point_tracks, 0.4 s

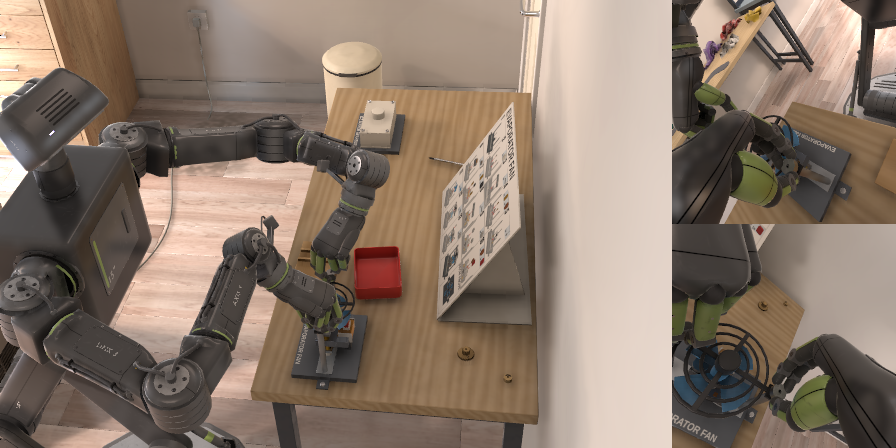R -32 184 1602, 8 75 66, 99 3 -15, 11, tips 14 34 124, 23 60 125, 6 59 125, -10 41 57, -22 42 51. L -7 92 1707, 7 76 64, 67 -51 53, 10, tips 16 -35 124, 24 -61 125, 5 -58 124, -10 -42 56, -22 -41 51. Base. Camera 2193, -7 -75 -65
0: (311.3, 276.4, 1.523)
1: (309.4, 321.8, 1.604)
2: (325.7, 322.7, 1.599)
3: (0.014, 0.034, 0.124)
4: (0.023, 0.060, 0.125)
5: (0.006, 0.059, 0.125)
6: (-0.010, 0.041, 0.057)
7: (-0.022, 0.042, 0.051)
10: (326.7, 223.5, 1.629)
11: (336.4, 265.7, 1.715)
12: (326.1, 273.9, 1.699)
13: (0.016, -0.035, 0.124)
14: (0.024, -0.061, 0.125)
15: (0.005, -0.058, 0.124)
16: (-0.010, -0.042, 0.056)
17: (-0.022, -0.041, 0.051)
base: (0.000, 0.000, 0.000)

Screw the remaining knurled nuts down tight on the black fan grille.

0: (311.9, 276.6, 1.522)
1: (312.6, 322.4, 1.602)
2: (323.2, 323.1, 1.599)
3: (0.016, 0.050, 0.119)
4: (0.022, 0.054, 0.123)
5: (0.005, 0.054, 0.122)
6: (-0.010, 0.042, 0.056)
7: (-0.021, 0.042, 0.050)
10: (326.9, 223.8, 1.629)
11: (334.7, 266.9, 1.712)
12: (327.7, 272.3, 1.702)
13: (0.013, -0.046, 0.120)
14: (0.022, -0.053, 0.123)
15: (0.006, -0.055, 0.122)
16: (-0.011, -0.042, 0.056)
17: (-0.022, -0.042, 0.050)
